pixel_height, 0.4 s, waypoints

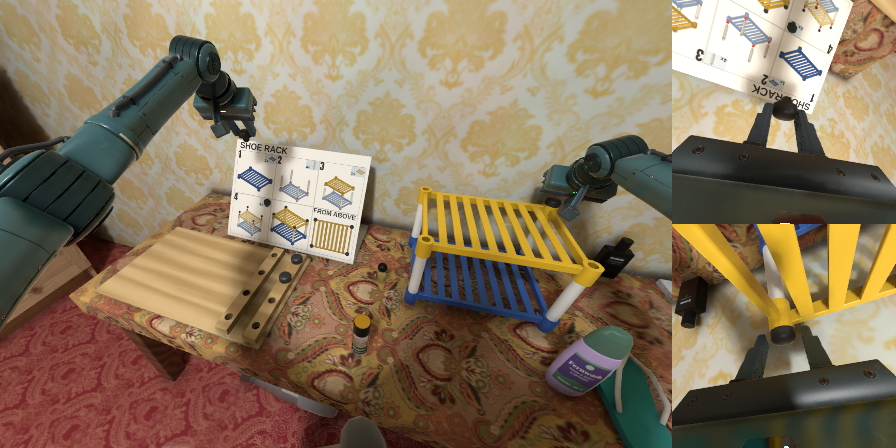R 523 347 554, 26 77 59, -91 -1 42, 44. L -221 215 658, 6 77 64, -100 0 9, 30. Base. Camera 562, 0 60 80, 100 0 0

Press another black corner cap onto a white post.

R555198219500500500508 L243129347500500500470 B500500500
